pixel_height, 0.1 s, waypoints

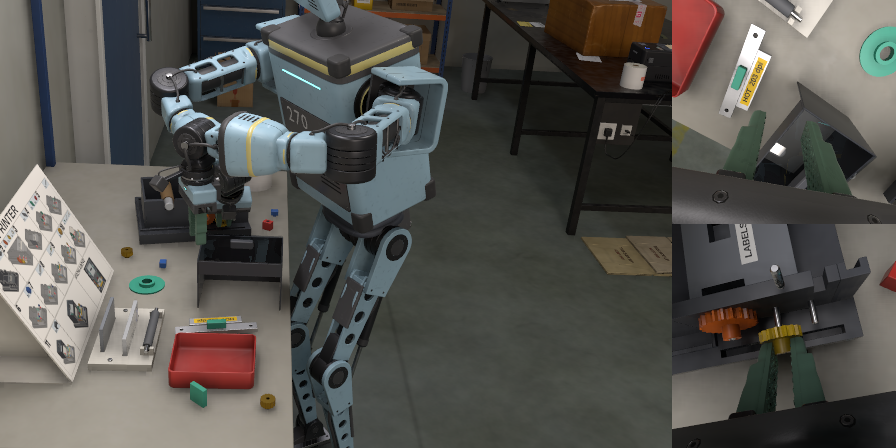R -220 900 1822, -15 85 51, 96 0 27, 13. L -231 763 1478, 1 100 0, -42 0 91, 32. Base. Camera 959, 3 44 90, 100 -7 0

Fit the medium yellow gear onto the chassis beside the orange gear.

R223220057500500500487 L197233196500501500500 B500500500
